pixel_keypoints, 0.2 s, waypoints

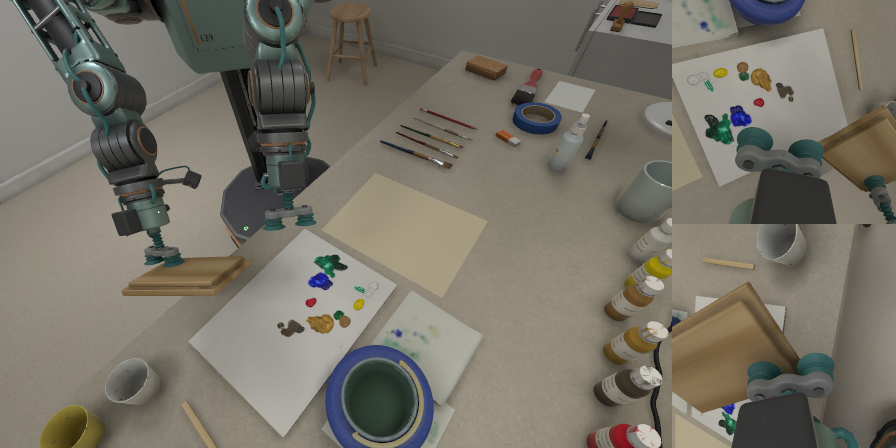R -280 63 548, 21 96 20, -87 9 49, 0. L -68 2 498, 4 96 27, -93 13 -33, 40. Camera 564, -7 -63 -77

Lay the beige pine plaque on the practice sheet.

R306448498332556500325556500 L416372446407506464449498447
